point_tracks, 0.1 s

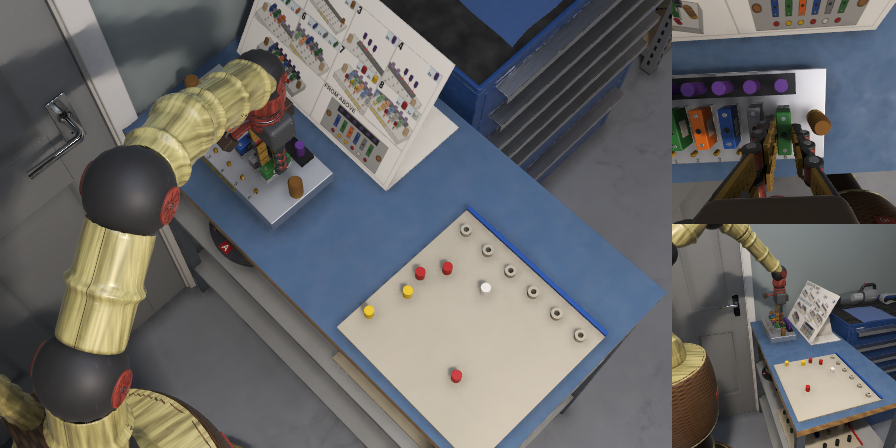R -109 -113 1756, 3 40 92, 68 67 -31, 17. Camera 1658, -3 -40 -92
0: (267.2, 126.1, 1.645)
1: (266.6, 152.4, 1.761)
2: (280.4, 166.1, 1.750)

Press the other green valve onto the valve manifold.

0: (267.4, 126.5, 1.647)
1: (269.9, 156.0, 1.760)
2: (277.5, 163.4, 1.754)
